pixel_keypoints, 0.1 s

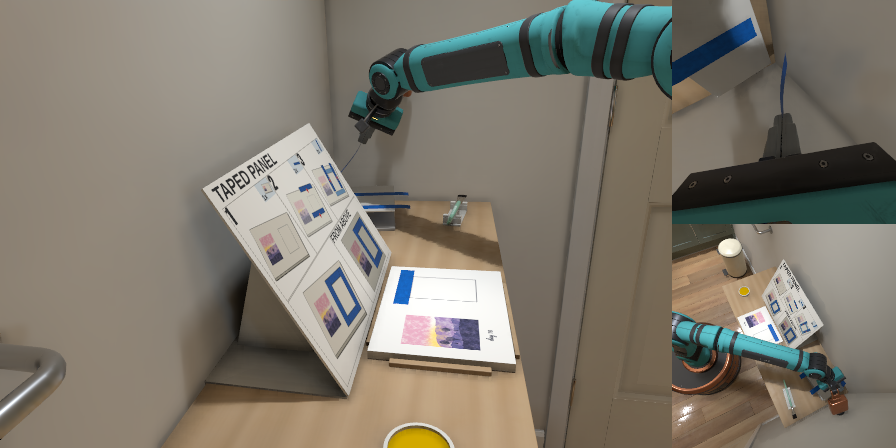R 68 -211 1182, -23 42 88, -92 -39 -6, 0. Camera 409, -6 -93 -36

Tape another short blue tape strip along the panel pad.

R545324487532374487525369487
